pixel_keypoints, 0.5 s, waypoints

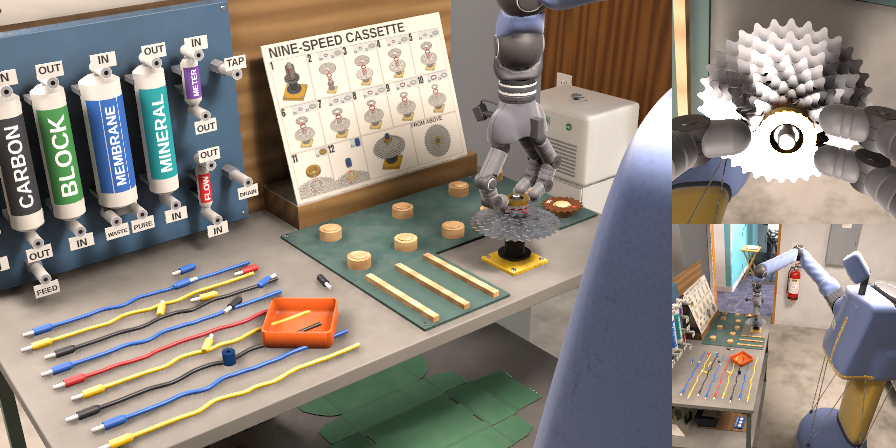R 298 -38 1483, 6 91 40, 78 -30 55, 42, tips 0 -33 159, 15 32 160, -15 32 160. Camera 1521, -5 -91 -41

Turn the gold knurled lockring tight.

R678363500668476494684455505t500500500i500500500m500499500
